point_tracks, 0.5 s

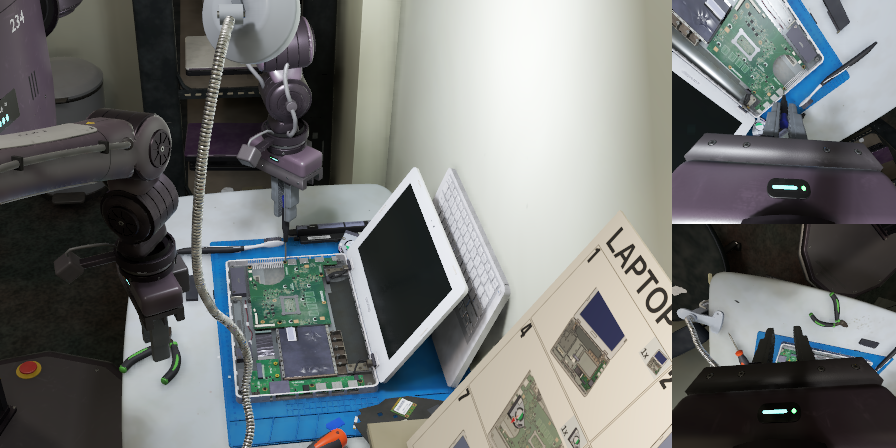R -224 146 1084, -4 81 59, -47 -54 70, 26. L -80 -22 1377, -3 81 59, -78 -39 49, 11. Base. Camera 916, 4 -81 -59
0: (146.1, 265.4, 1.013)
1: (160.9, 352.6, 1.068)
2: (148.7, 329.0, 1.100)
10: (284.1, 143.9, 1.306)
11: (277.0, 205.6, 1.384)
12: (291.5, 213.1, 1.369)
base: (0.000, 0.000, 0.000)

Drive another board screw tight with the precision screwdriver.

0: (145.8, 265.6, 1.013)
1: (160.6, 352.8, 1.068)
2: (148.4, 329.2, 1.100)
10: (283.4, 146.8, 1.309)
11: (282.4, 208.5, 1.388)
12: (284.8, 215.7, 1.372)
